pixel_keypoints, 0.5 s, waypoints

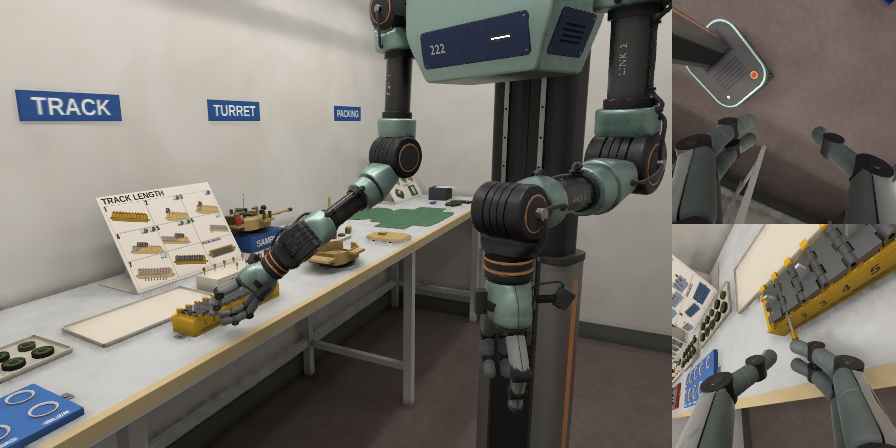R -248 194 1033, -74 66 14, 57 50 65, 14, tips 0 -16 146, 12 15 147, -12 15 146. L 227 212 638, 6 97 22, -6 22 -97, 62, tips 0 40 146, 12 -39 147, -12 -39 147. Base. Camera 441, -3 -98 -20

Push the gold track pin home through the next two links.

R417576511t500500500i500501500m500499500 L669608500676759503659712497t500500500i500501500m500500500 B500500500
